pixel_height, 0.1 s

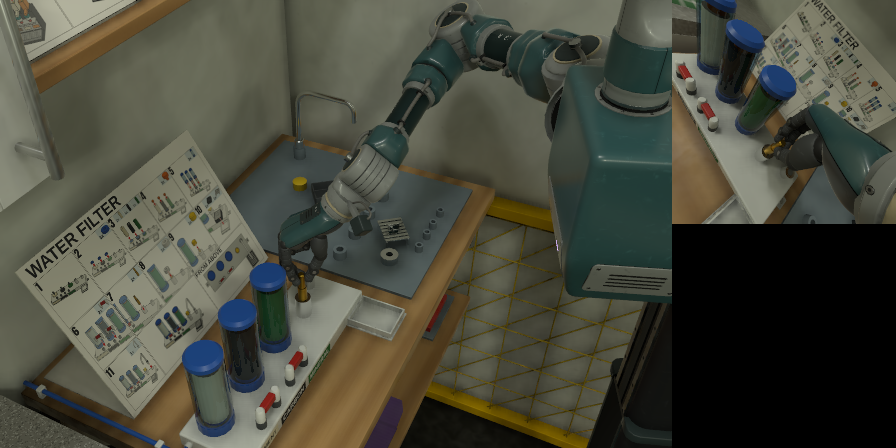R -70 842 880, -4 100 -5, -100 -5 -5, 0, tips 16 38 124, 24 57 126, 6 48 125, -10 43 56, -22 42 51. Base. Camera 962, -1 64 77, 100 2 0

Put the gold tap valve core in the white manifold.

R302281103500500500499t503508498i498490497m500501500r500500500l501499501 B500500500
